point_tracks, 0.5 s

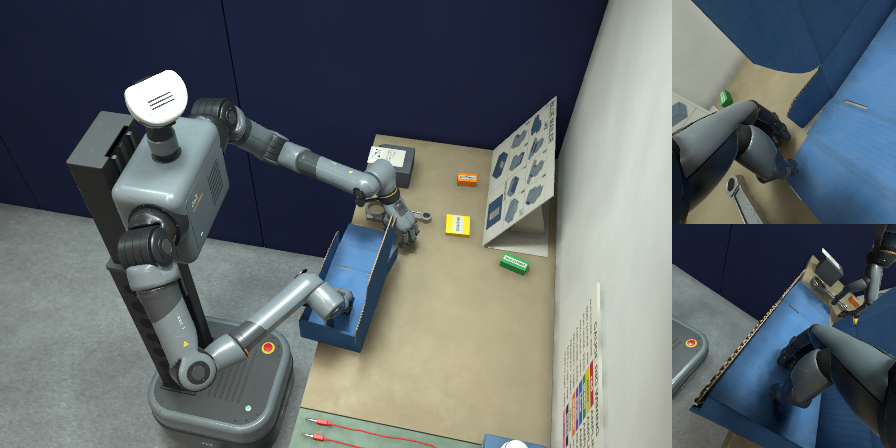R -5 254 1853, 0 71 71, 32 -67 67, 31, tips 17 23 123, 26 69 124, 6 71 124, -15 71 121. L 178 39 1999, -7 57 82, -76 -56 32, 31, tips 17 -23 124, 26 -70 125, 6 -71 124, -15 -71 121. Base. Camera 2406, -2 -64 -77
0: (333.0, 287.4, 1.768)
1: (330.3, 322.2, 1.836)
2: (336.1, 308.1, 1.870)
3: (0.017, 0.023, 0.123)
4: (0.026, 0.069, 0.124)
5: (0.006, 0.071, 0.124)
6: (-0.015, 0.071, 0.121)
10: (400.8, 212.8, 1.900)
11: (387.8, 231.4, 2.007)
12: (401.4, 241.1, 1.990)
13: (0.017, -0.023, 0.124)
14: (0.026, -0.070, 0.125)
15: (0.006, -0.071, 0.124)
16: (-0.015, -0.071, 0.121)
base: (0.000, 0.000, 0.000)

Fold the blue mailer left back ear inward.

0: (333.0, 289.4, 1.774)
1: (329.4, 325.2, 1.839)
2: (335.9, 309.8, 1.877)
3: (0.017, 0.022, 0.124)
4: (0.027, 0.079, 0.126)
5: (0.006, 0.072, 0.125)
10: (396.7, 217.1, 1.928)
11: (384.2, 235.5, 2.034)
12: (397.7, 244.9, 2.018)
13: (0.017, -0.023, 0.123)
14: (0.026, -0.071, 0.125)
